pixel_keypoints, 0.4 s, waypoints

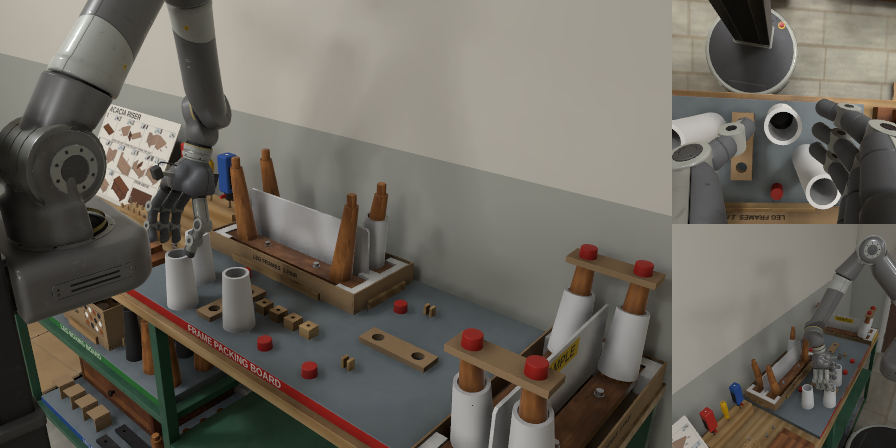R -335 32 1356, -25 96 15, -73 -29 62, 69, tips 0 -48 176, 30 45 178, 0 45 178, -30 45 178. Base. Camera 1515, 0 -92 -39

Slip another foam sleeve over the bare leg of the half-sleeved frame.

R356467511357558510332536512t500499500i500500500m500500500r500500500
